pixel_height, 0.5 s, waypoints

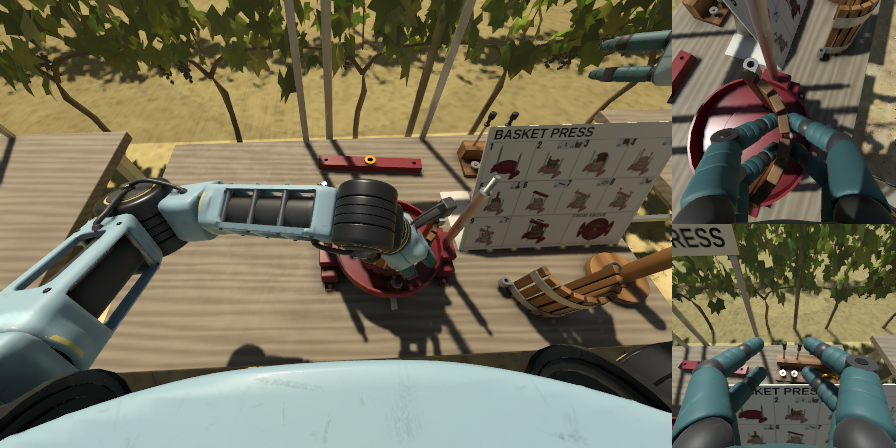R 443 205 420, -4 47 88, 100 0 5, 40, tips 19 -28 131, 19 28 131, -19 28 131, -19 -28 131. L 140 417 198, 49 84 23, 35 4 -93, 5, tips 19 10 130, 19 -11 131, -19 -10 131, -19 13 130. Base. Camera 601, 0 86 52, 100 0 0

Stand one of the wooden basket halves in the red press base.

R622059397500500500499t500500499i500500500m500500500r500500500 L413248185500500500520t500510500i500491500m500490500r500509500 B500500500
